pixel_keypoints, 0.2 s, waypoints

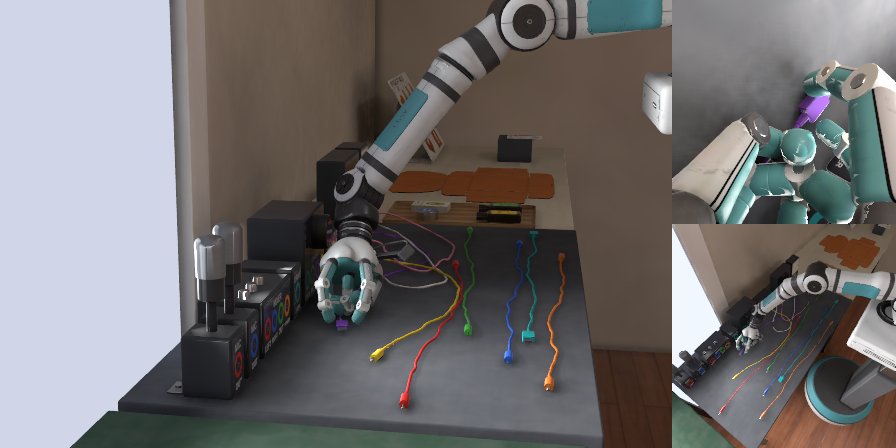R 16 160 1699, -10 85 -52, -97 -19 -12, 37, tips 0 20 119, 35 -11 147, 22 30 147, 18 -12 96, 23 8 74. Base. Camera 519, 0 -98 -21

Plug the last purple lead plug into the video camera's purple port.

R515551500527651500490641500t500512472i494502500m496495500r494496497l496498519
